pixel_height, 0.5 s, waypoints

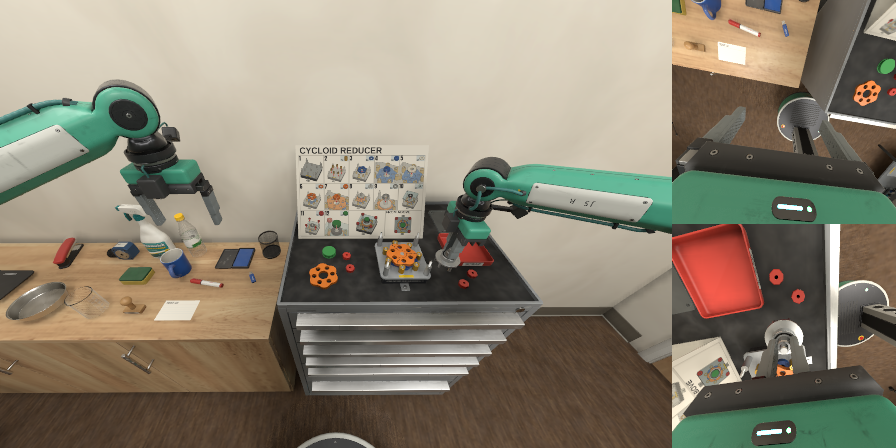R 299 427 399, 0 100 0, 0 0 -100, 19. L -310 294 366, 0 100 0, 100 0 1, 110. Base. Camera 530, 0 65 76, 100 0 0

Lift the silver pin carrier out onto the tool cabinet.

R447264050500500500491 L187217237500500500500 B500500500
